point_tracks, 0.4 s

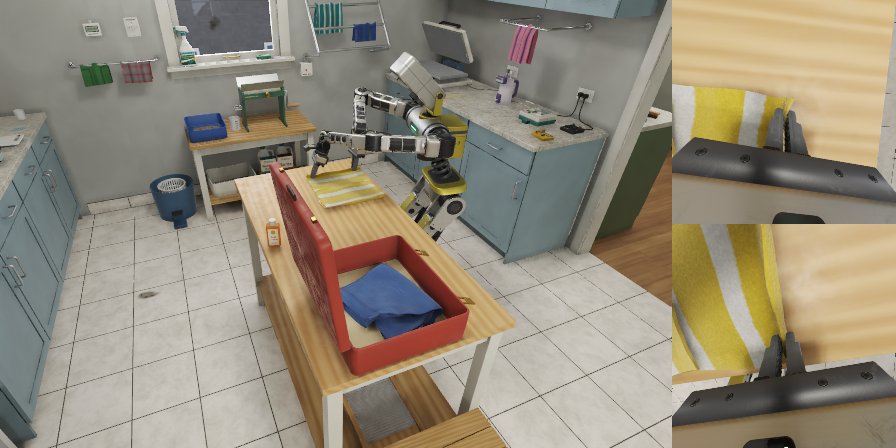R 93 -293 2138, -14 88 46, -38 -47 80, 8. L -118 -247 2069, -35 84 41, -21 -50 84, 5. Base. Camera 1818, -1 -83 -56
0: (356.5, 144.9, 2.083)
1: (353.9, 168.0, 2.127)
2: (351.7, 166.1, 2.149)
10: (319.6, 152.7, 2.019)
11: (311.2, 173.3, 2.079)
12: (312.0, 175.3, 2.058)
base: (0.000, 0.000, 0.000)

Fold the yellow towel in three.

0: (357.5, 140.9, 2.053)
1: (354.7, 164.2, 2.100)
2: (352.8, 162.6, 2.118)
10: (320.5, 149.0, 1.986)
11: (311.9, 169.7, 2.048)
12: (312.5, 171.5, 2.032)
